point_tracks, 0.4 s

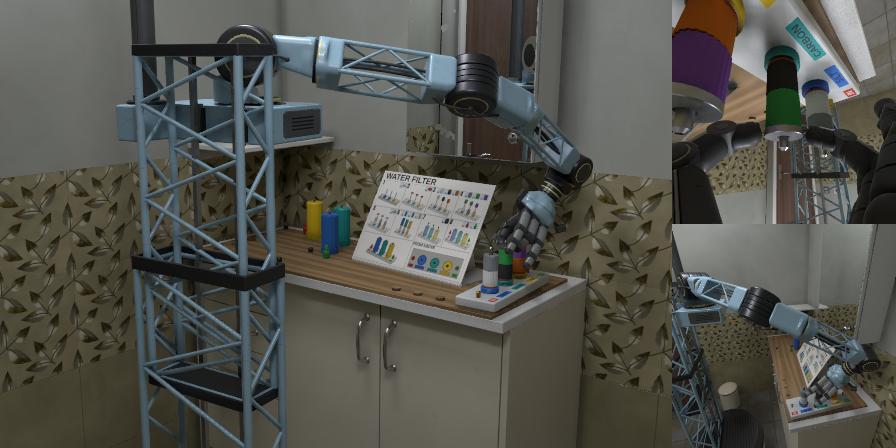R 441 64 2118, -63 78 1, 16 15 -98, 44, tips 0 -35 158, 30 103 172, 0 33 160, -30 100 174. Base. Camera 1493, 0 -98 -20
0: (532.4, 212.0, 2.117)
1: (499.0, 245.4, 2.150)
2: (507.9, 249.8, 2.087)
3: (0.000, -0.035, 0.158)
4: (0.030, 0.103, 0.172)
5: (0.000, 0.033, 0.160)
6: (-0.030, 0.100, 0.174)
base: (0.000, 0.000, 0.000)

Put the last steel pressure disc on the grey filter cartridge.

0: (529.8, 208.5, 2.115)
1: (496.3, 241.9, 2.151)
2: (505.8, 246.5, 2.084)
3: (0.000, -0.037, 0.158)
4: (0.030, 0.122, 0.159)
5: (0.000, 0.035, 0.160)
6: (-0.030, 0.123, 0.158)
